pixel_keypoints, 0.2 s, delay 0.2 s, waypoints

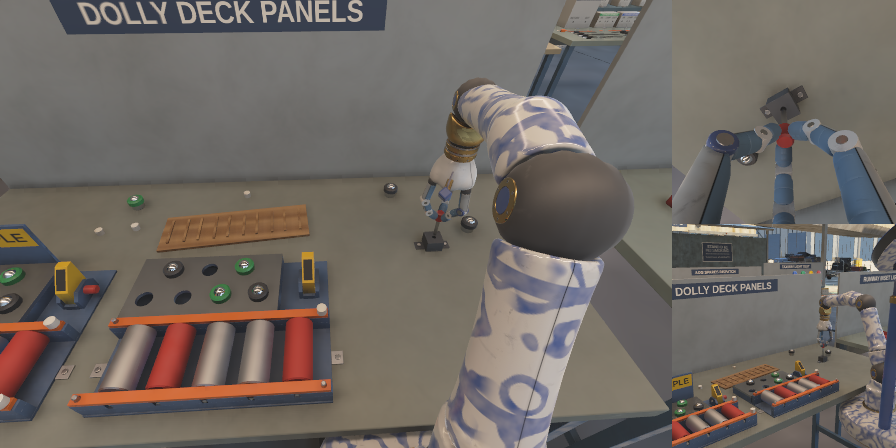R 236 -24 698, 0 73 69, -55 -57 60, 11, tips 0 -12 145, 12 7 146, -13 7 146. Base. Camera 1419, 0 -73 -69

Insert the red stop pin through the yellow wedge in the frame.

R618411457601491453586472464t500526483i467481472m534481472
